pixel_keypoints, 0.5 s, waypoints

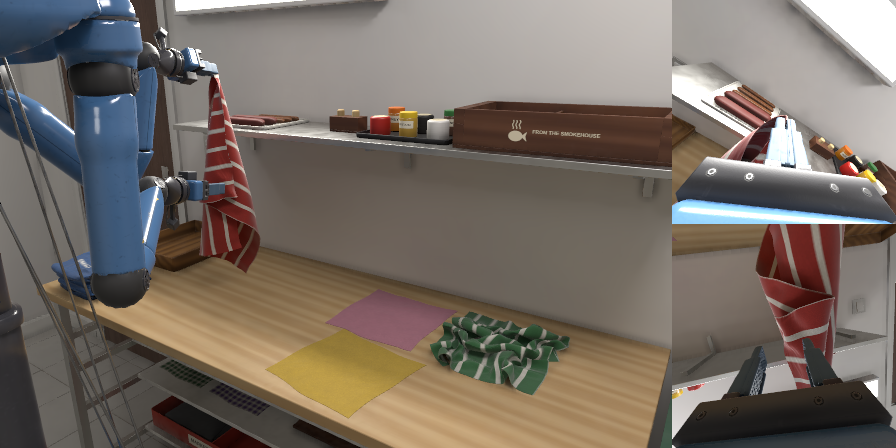R -335 -98 1464, 42 -11 90, -91 -10 41, 52. L -338 -418 1478, 53 -11 84, 80 -26 -54, 2. Base. Camera 724, -2 -95 -30

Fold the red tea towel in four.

R345448500386446500365443500 L341260500377268501374271498 B500500500
